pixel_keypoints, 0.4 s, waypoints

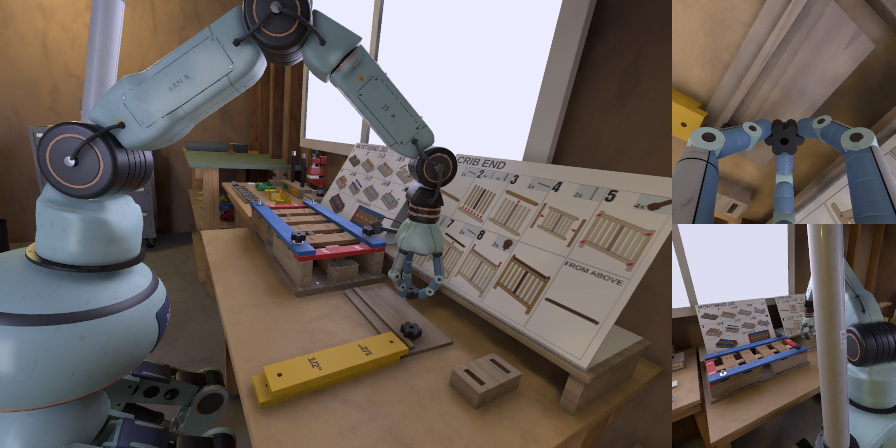R 155 134 624, -8 96 28, 85 -8 52, 28, tips 0 -22 146, 20 11 146, -19 11 146. Base. Camera 340, 8 -96 -28

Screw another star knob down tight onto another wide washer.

R550430649539506647549504634t500505498i492496497m508495496 B500500500
